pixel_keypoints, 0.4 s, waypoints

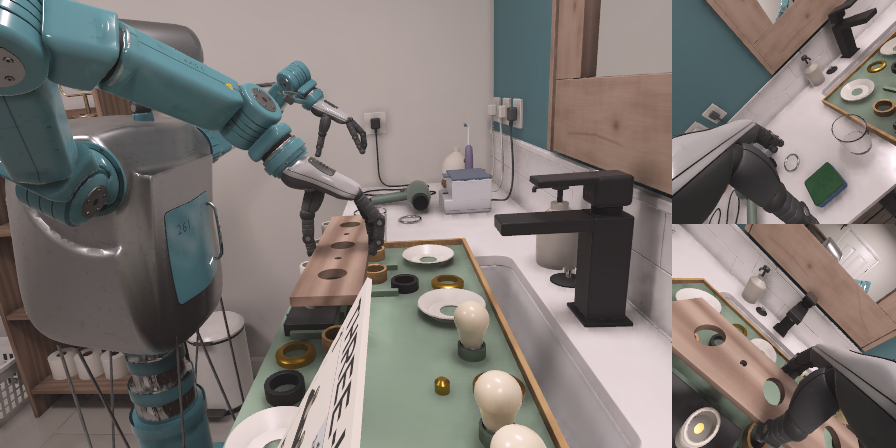R 6 32 648, 10 96 27, 99 -6 -15, 74, tips 15 5 125, 23 94 126, 6 94 125. L 11 -193 1168, 9 96 28, -99 6 14, 96, tips 15 12 123, 21 -106 124, 4 -106 125. Base. Camera 368, -9 -96 -28

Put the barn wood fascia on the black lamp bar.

R467412623453521615499518620t501526498i499487501m500486499 L499320500482393500525387500
